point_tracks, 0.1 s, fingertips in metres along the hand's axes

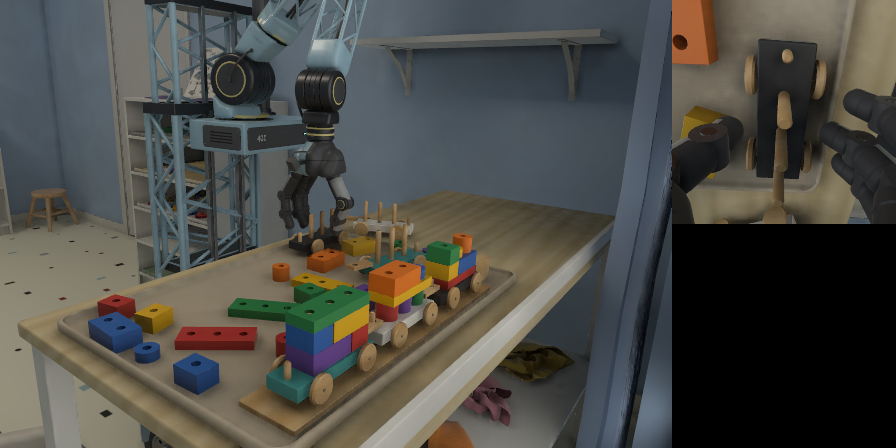R -38 -6 1124, -3 96 27, -80 -18 57, 64, tips 0 -46 176, 30 56 178, 0 41 179, -30 56 178. Base. Camera 357, 2 -97 -26
0: (318.4, 165.8, 1.092)
1: (332.7, 224.0, 1.101)
2: (302.7, 217.1, 1.148)
3 thumb: (0.000, -0.046, 0.176)
4 index: (0.030, 0.056, 0.178)
5 middle: (0.000, 0.041, 0.179)
6 ring: (-0.030, 0.056, 0.178)
base: (0.000, 0.000, 0.000)

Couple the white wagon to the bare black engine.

0: (324.2, 146.3, 1.093)
1: (342.5, 204.3, 1.106)
2: (303.9, 198.8, 1.145)
3 thumb: (0.000, -0.050, 0.175)
5 middle: (0.000, 0.048, 0.178)
